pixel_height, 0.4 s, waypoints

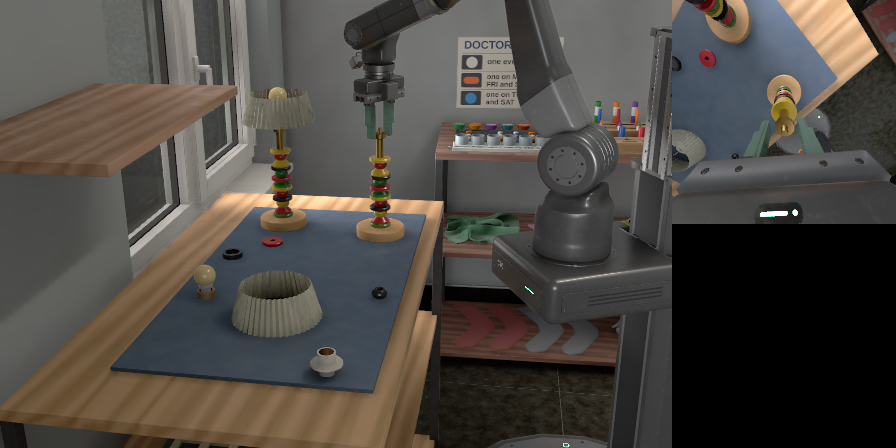R 87 446 1815, 1 100 0, 78 0 63, 38. Base. Camera 699, -1 34 94, 100 2 0

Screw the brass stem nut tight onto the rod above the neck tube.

R379131252500501500482 B501500500
